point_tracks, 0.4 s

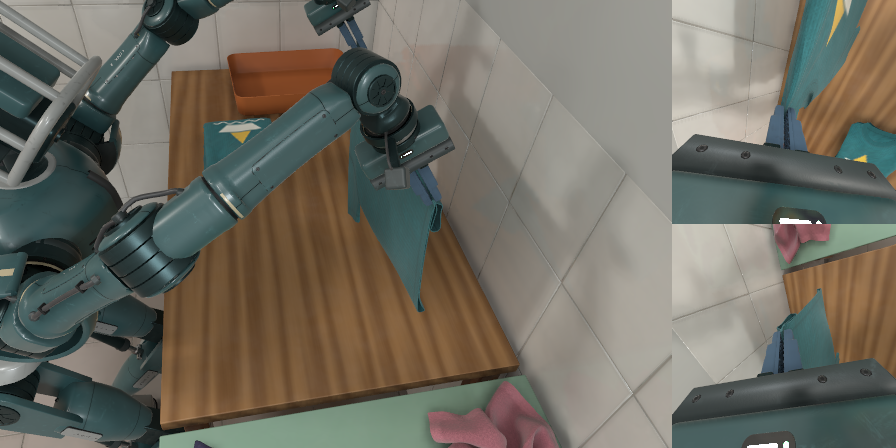R 129 -43 712, 46 55 69, -86 46 21, 3. L 45 -350 1015, 46 56 70, -87 45 21, 4. Base. Camera 869, 6 -71 -70
0: (395.3, 134.1, 0.629)
1: (435.9, 188.3, 0.710)
2: (420.8, 196.1, 0.715)
10: (329.7, -7.0, 0.932)
11: (352.6, 48.9, 1.017)
12: (363.1, 42.6, 1.012)
base: (0.000, 0.000, 0.000)

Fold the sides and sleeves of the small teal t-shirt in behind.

0: (395.4, 132.0, 0.627)
1: (436.0, 186.8, 0.707)
2: (422.2, 194.1, 0.712)
10: (329.6, -8.4, 0.929)
11: (353.5, 47.1, 1.015)
12: (362.8, 41.5, 1.011)
